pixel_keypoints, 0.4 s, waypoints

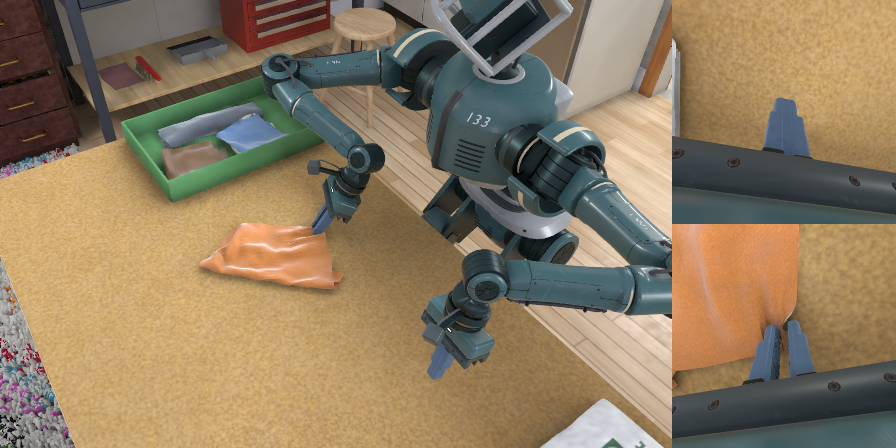R -40 6 1421, -50 68 53, -14 -67 73, 11. L 164 239 1029, -24 79 57, -51 -60 62, 0. Base. Camera 999, 1 -73 -69

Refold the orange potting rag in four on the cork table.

R508448498482509500481499496 L625639500594707501603724499 B500500500
